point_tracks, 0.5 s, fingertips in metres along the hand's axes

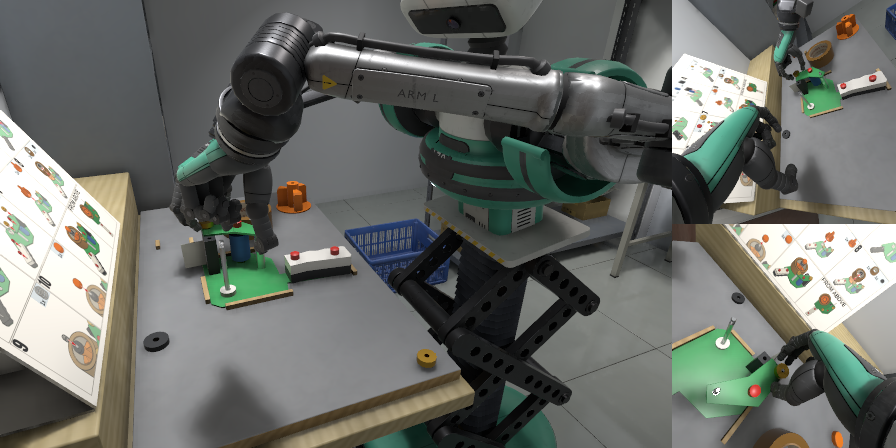R -228 -9 780, 1 90 43, -78 27 -56, 35, tips 15 21 124, 24 71 125, 6 72 125, -10 40 66, -22 40 58. L -104 17 492, 0 90 44, 67 33 -67, 37, tips 15 -11 113, 15 -83 114, 7 -44 74, -10 -40 66, -21 -39 60. Base. Camera 440, -1 -90 -43
0: (197.6, 152.4, 0.728)
1: (221.5, 213.8, 0.796)
2: (192.1, 222.1, 0.765)
3 thumb: (0.015, 0.021, 0.124)
4 index: (0.024, 0.071, 0.125)
5 middle: (0.006, 0.072, 0.125)
6 ring: (-0.010, 0.040, 0.066)
7 little: (-0.022, 0.040, 0.058)
10: (232.0, 131.9, 0.439)
11: (256.8, 247.0, 0.473)
12: (229.8, 229.2, 0.511)
13 thumb: (0.015, -0.011, 0.113)
14 index: (0.015, -0.083, 0.114)
15 middle: (0.007, -0.044, 0.074)
16 ring: (-0.010, -0.040, 0.066)
17 little: (-0.021, -0.039, 0.060)
base: (0.000, 0.000, 0.000)

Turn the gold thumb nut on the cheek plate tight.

0: (195.6, 151.4, 0.730)
1: (210.5, 210.6, 0.806)
2: (200.3, 223.5, 0.757)
3 thumb: (0.015, 0.021, 0.125)
4 index: (0.024, 0.072, 0.125)
7 little: (-0.021, 0.039, 0.059)
10: (231.9, 132.1, 0.439)
11: (256.8, 247.3, 0.472)
12: (229.7, 229.5, 0.510)
13 thumb: (0.014, -0.011, 0.113)
15 middle: (0.007, -0.044, 0.075)
16 ring: (-0.010, -0.040, 0.065)
17 little: (-0.021, -0.039, 0.059)
